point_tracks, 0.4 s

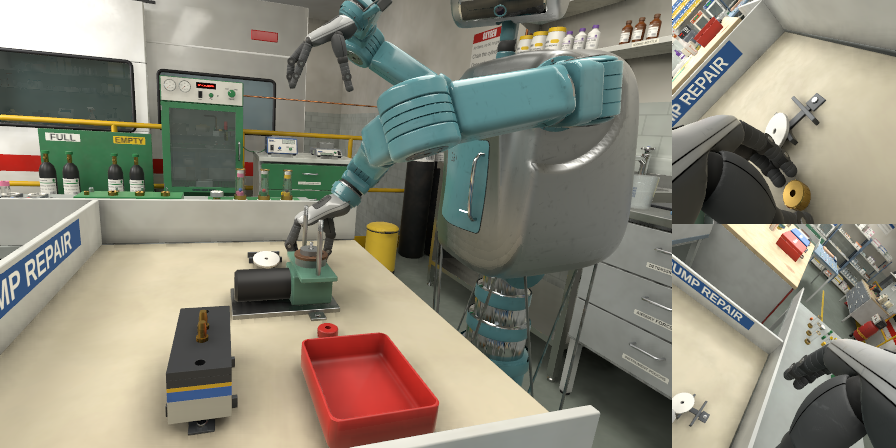R -31 -292 823, -6 97 24, -99 -3 -13, 96, tips 15 -12 123, 21 106 124, 4 106 125. L -51 70 821, -7 97 24, 96 -1 29, 35, tips 15 -22 125, 24 -72 126, 7 -72 125. Base. Camera 284, 6 -97 -24
0: (323.5, 19.7, 0.794)
1: (347.8, 84.8, 0.831)
2: (292.2, 80.5, 0.815)
3: (0.015, -0.012, 0.123)
4: (0.021, 0.106, 0.124)
5: (0.004, 0.106, 0.125)
10: (313.4, 199.8, 0.793)
11: (323.2, 256.2, 0.829)
12: (297.3, 257.0, 0.813)
13: (0.015, -0.022, 0.125)
14: (0.024, -0.072, 0.126)
15: (0.007, -0.072, 0.125)
base: (0.000, 0.000, 0.000)

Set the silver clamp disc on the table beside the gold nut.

0: (323.6, 19.7, 0.794)
1: (347.8, 84.8, 0.831)
2: (292.3, 80.4, 0.815)
10: (313.8, 193.1, 0.789)
11: (323.6, 250.1, 0.826)
12: (297.6, 250.8, 0.810)
14: (0.023, -0.072, 0.126)
